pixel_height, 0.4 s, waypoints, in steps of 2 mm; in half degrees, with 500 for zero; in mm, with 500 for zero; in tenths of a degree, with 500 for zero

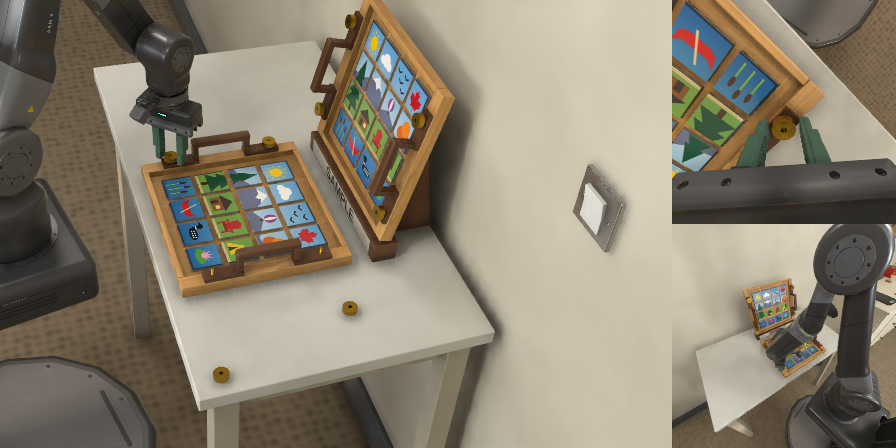R -216 1150 1433, 0 100 0, -93 0 38, 33. Base. Camera 2019, 5 67 74, 100 -8 0

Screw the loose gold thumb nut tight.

R170154434500440500500 B500500500
